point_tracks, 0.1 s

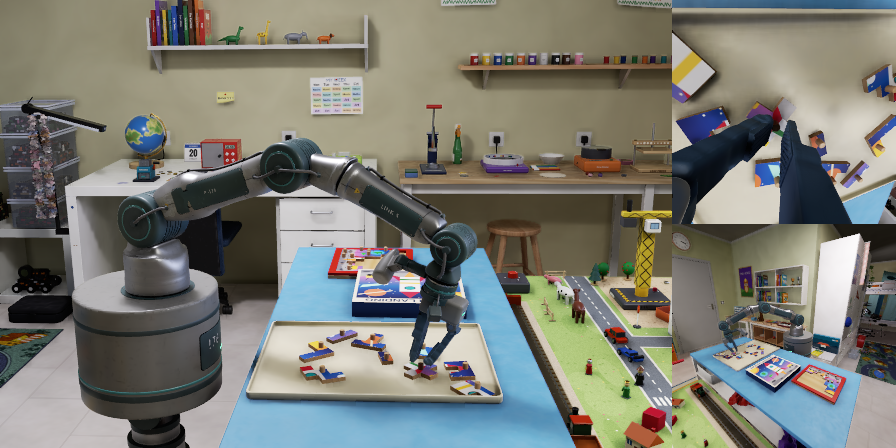R 166 265 1563, -24 91 34, -86 -36 36, 16. Base. Camera 1475, -1 -97 -24
0: (434.0, 302.5, 1.522)
1: (425.1, 358.1, 1.557)
2: (409.3, 350.7, 1.569)
base: (0.000, 0.000, 0.000)

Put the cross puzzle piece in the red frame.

0: (433.9, 306.8, 1.525)
1: (425.4, 362.4, 1.559)
2: (409.6, 355.1, 1.572)
